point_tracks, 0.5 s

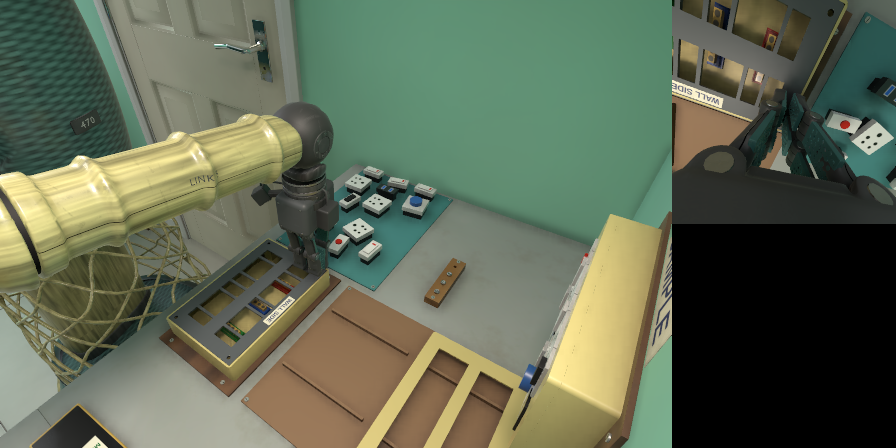R -43 60 685, 2 77 64, 52 -56 65, 7. Camera 1321, -4 -77 -64
0: (305.1, 201.5, 0.609)
1: (305.1, 263.5, 0.677)
2: (314.1, 253.5, 0.694)

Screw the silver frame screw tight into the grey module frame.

0: (313.6, 198.7, 0.614)
1: (312.7, 254.7, 0.693)
2: (324.4, 254.4, 0.692)
